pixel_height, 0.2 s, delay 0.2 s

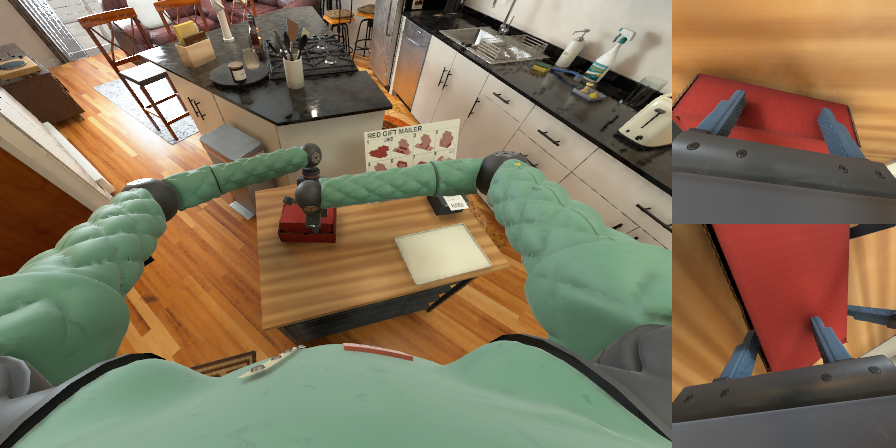R -73 679 491, 1 96 27, 3 -27 96, 64. L -98 730 613, -1 93 -37, 100 0 -2, 91. Base. Head -3 54. Camera 777, 0 82 57, 100 0 0

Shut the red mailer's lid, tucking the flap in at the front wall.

R316224082484500501518 L312204047500500500500 B500500500 E501499
